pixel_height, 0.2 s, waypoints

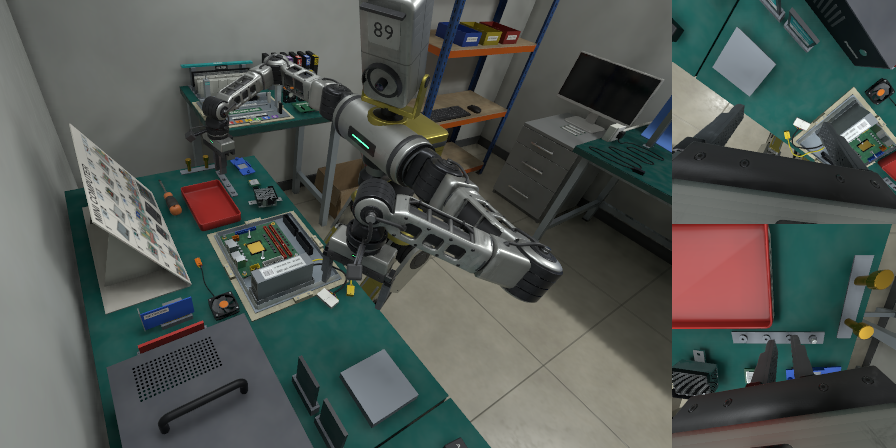R -295 718 1074, 0 100 -1, -71 1 70, 20. L 104 557 470, -1 100 0, -88 0 48, 106. Base. Camera 777, 8 64 76, 99 -13 0

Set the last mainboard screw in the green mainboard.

R220162055501520500500 L352287220 B500500500
